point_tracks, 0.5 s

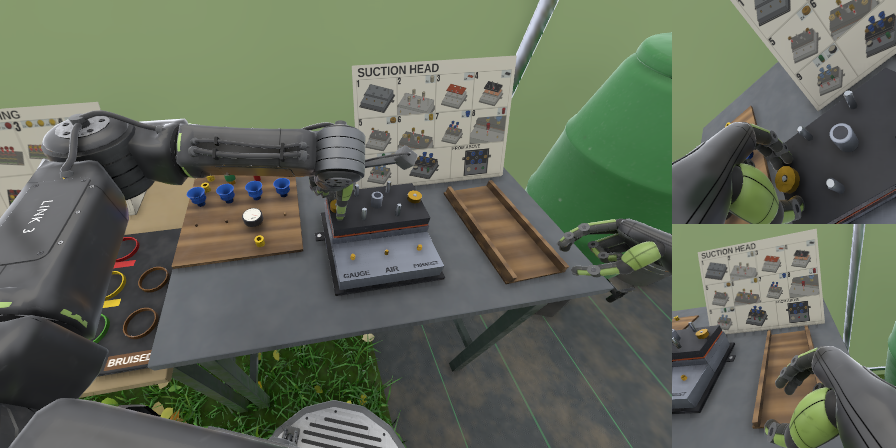R 420 57 485, -71 39 58, 10 -76 64, 37, tips 15 21 124, 23 73 125, 7 73 125, -10 40 66, -21 39 59. L 4 -39 575, 0 66 75, 15 74 -65, 38, tips 15 -20 124, 24 -73 125, 7 -73 125, -10 -41 66, -21 -39 59. Base. Head 10 49. Camera 508, 0 -66 -75
0: (670.1, 229.5, 0.415)
1: (581.0, 269.5, 0.467)
2: (566.3, 242.4, 0.503)
3: (0.015, 0.021, 0.124)
4: (0.023, 0.073, 0.125)
5: (0.007, 0.073, 0.125)
6: (-0.010, 0.040, 0.066)
7: (-0.021, 0.039, 0.059)
10: (337.3, 155.7, 0.485)
11: (339.0, 214.2, 0.556)
12: (334.7, 194.7, 0.594)
13: (0.015, -0.020, 0.124)
14: (0.024, -0.073, 0.125)
15: (0.007, -0.073, 0.125)
16: (-0.010, -0.041, 0.066)
17: (-0.021, -0.039, 0.059)
base: (0.000, 0.000, 0.000)
head: (0.180, 0.853)

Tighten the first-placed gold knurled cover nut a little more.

0: (670.0, 229.4, 0.415)
1: (580.9, 269.4, 0.467)
2: (566.2, 242.2, 0.503)
7: (-0.022, 0.039, 0.059)
10: (337.3, 156.1, 0.486)
11: (338.4, 212.1, 0.562)
12: (335.1, 197.1, 0.591)
13: (0.015, -0.027, 0.125)
14: (0.024, -0.066, 0.125)
15: (0.007, -0.066, 0.125)
